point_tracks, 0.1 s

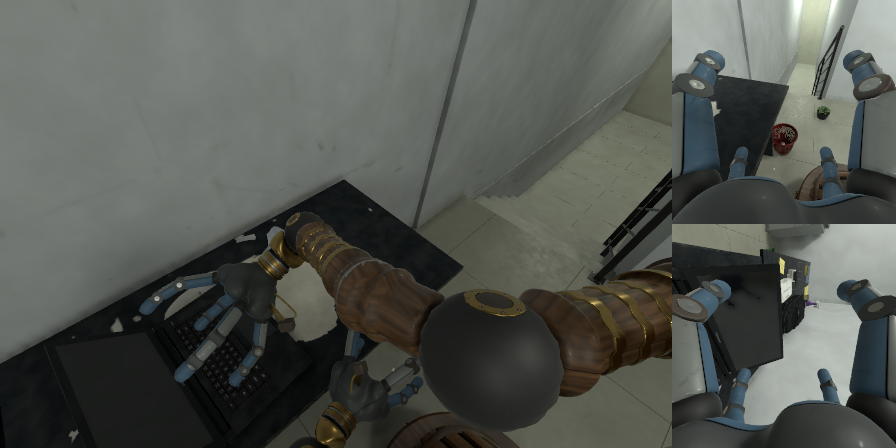R -255 215 592, -69 70 -16, -67 -71 -23, 185, tips 0 -102 179, 102 0 179, 0 102 179, -102 0 179. L 122 263 717, 60 -47 65, 60 -27 -75, 195, tips 0 110 179, 110 0 179, 0 -110 179, -110 0 179. Camera 1620, 1 -69 -72
0: (243.3, 293.0, 0.611)
1: (235.9, 375.7, 0.616)
2: (149.3, 305.0, 0.568)
3: (0.000, -0.102, 0.179)
4: (0.102, 0.000, 0.179)
5: (0.000, 0.102, 0.179)
6: (-0.102, 0.000, 0.179)
10: (360.7, 386.6, 0.639)
11: (431.0, 343.2, 0.636)
12: (358.5, 343.0, 0.798)
13: (0.000, 0.110, 0.179)
14: (0.110, 0.000, 0.179)
15: (0.000, -0.110, 0.179)
16: (-0.110, 0.000, 0.179)

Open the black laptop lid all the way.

done
